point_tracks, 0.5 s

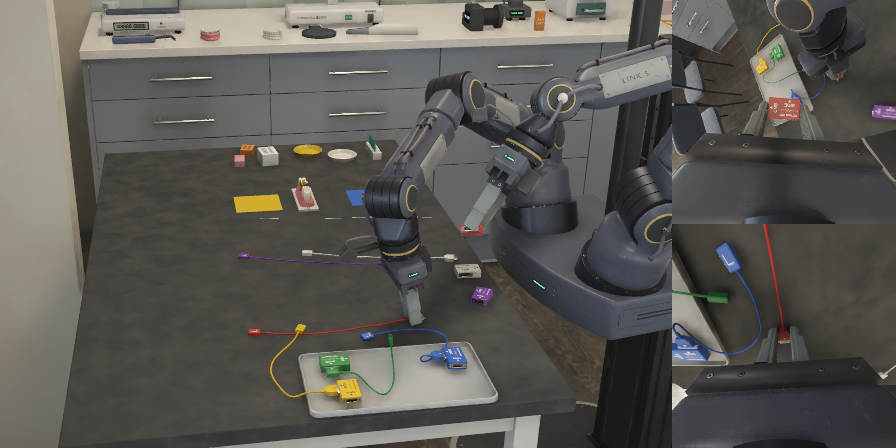R 130 152 1585, 19 87 45, -25 -40 88, 18. L 215 0 1432, -54 84 6, 29 12 95, 44. Camera 1616, 1 -91 -41
0: (400.0, 251.7, 1.532)
1: (415.1, 317.7, 1.568)
2: (407.9, 307.1, 1.602)
10: (517.7, 156.7, 1.425)
11: (478.0, 225.2, 1.462)
12: (471.6, 220.1, 1.401)

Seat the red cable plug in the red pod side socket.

0: (400.3, 239.8, 1.523)
1: (413.9, 304.2, 1.567)
2: (410.0, 298.6, 1.585)
10: (517.8, 156.7, 1.425)
11: (477.5, 224.8, 1.458)
12: (472.1, 220.4, 1.406)
